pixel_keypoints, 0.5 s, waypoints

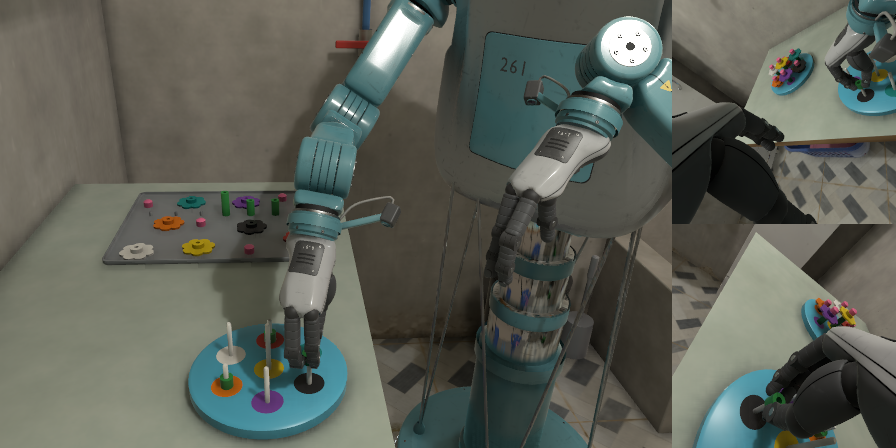R -31 153 684, -2 90 44, -27 42 -87, 7, tips 15 35 124, 24 57 126, 7 59 125. L 207 28 626, -2 90 45, 69 -31 65, 96, tips 15 12 123, 21 -106 124, 4 -106 125. Base. Camera 1290, 2 -90 -44

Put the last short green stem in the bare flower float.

R474574508476693503471709512t502513496i499494498m499494497 L706382500 B500500500
